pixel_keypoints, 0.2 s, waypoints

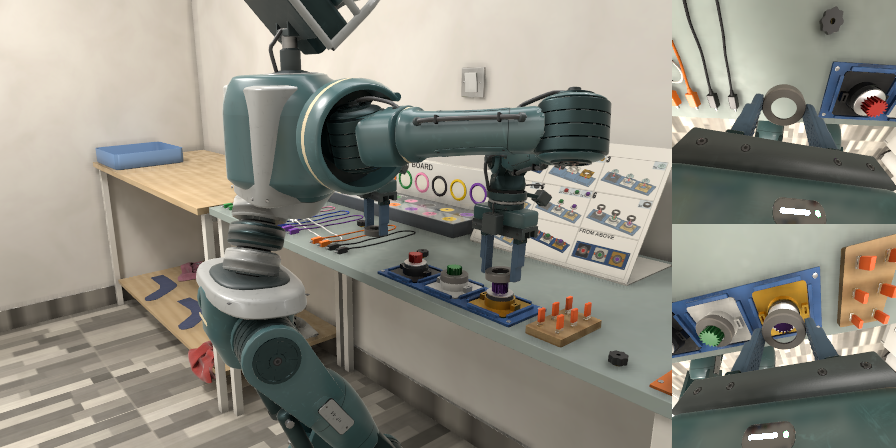R 307 86 1091, -1 97 23, 60 19 -78, 55. L 95 7 1386, 2 97 26, 44 23 -87, 55. Base. Camera 456, -3 -96 -26

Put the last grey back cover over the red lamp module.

R670477498648562498678578503 L539428500546508502532499498 B500500500
